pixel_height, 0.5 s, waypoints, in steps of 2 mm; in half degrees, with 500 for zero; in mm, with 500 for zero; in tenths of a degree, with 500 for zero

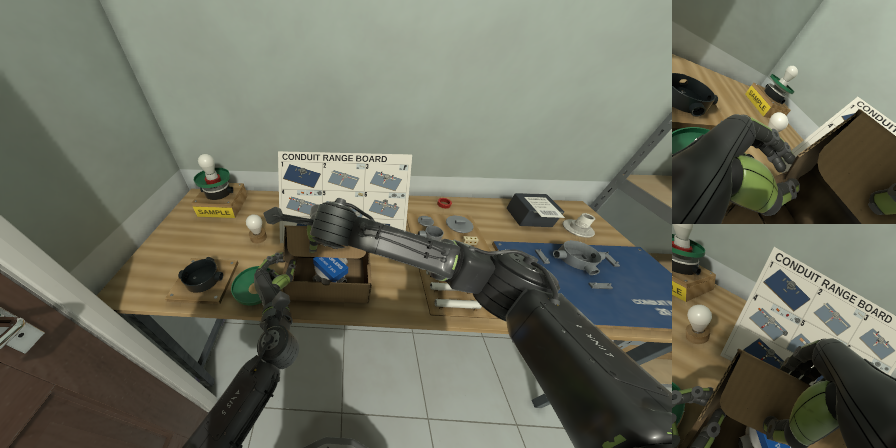R -56 436 434, -22 96 17, 5 -17 98, 50, tips 15 16 124, 21 80 125, 4 81 125, -12 81 121, -28 82 109. L -132 506 419, 37 18 91, 91 14 -40, 15, tips 15 -31 124, 23 -62 125, 7 -60 125, -10 -42 59, -22 -41 53. Base. Camera 1431, 0 67 75, 100 0 0

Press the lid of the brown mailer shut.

R313242492507500500497t500502500i500499501m500497500r499499501l500500500 L276271466500500500504t500502501i500499500m500495501r500502506l501501505 B500500500
